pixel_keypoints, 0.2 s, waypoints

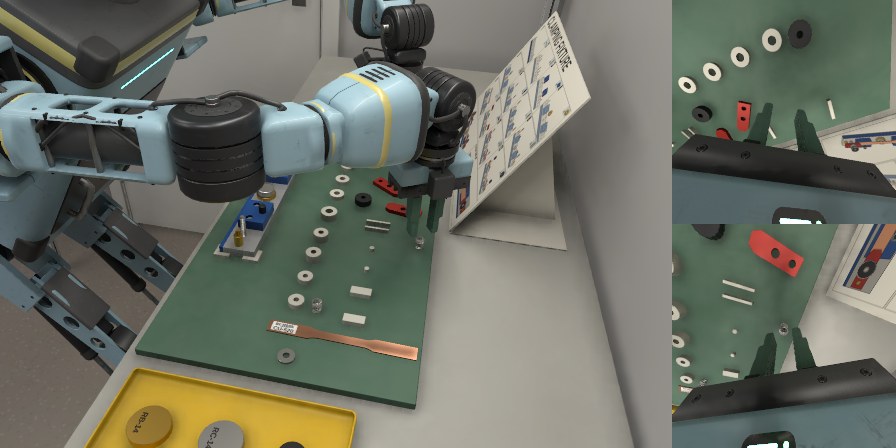R 134 2 845, -2 80 59, 95 -17 26, 24. L 113 -162 1031, -3 80 60, 75 -38 54, 32. Base. Camera 1385, 3 -80 -61

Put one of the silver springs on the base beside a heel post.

R593409506571511507596504507 B500500500
